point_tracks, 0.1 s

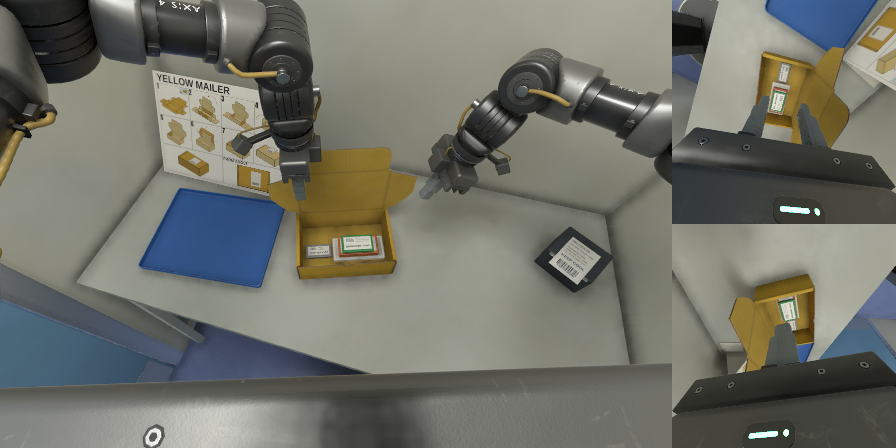R 196 -68 718, -34 51 79, 8 85 -52, 0. L -71 -78 649, 0 53 85, -7 -85 52, 40. Base. Camera 826, 0 -52 -85
0: (460.6, 154.4, 0.624)
1: (424.2, 188.1, 0.723)
2: (426.2, 195.5, 0.713)
10: (292.5, 138.2, 0.547)
11: (298.8, 171.7, 0.665)
12: (299.4, 195.8, 0.634)
base: (0.000, 0.000, 0.000)

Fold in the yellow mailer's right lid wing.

0: (460.7, 149.4, 0.629)
1: (424.4, 183.1, 0.730)
2: (426.6, 191.2, 0.718)
10: (297.9, 130.6, 0.545)
11: (303.4, 164.3, 0.665)
12: (304.0, 191.0, 0.630)
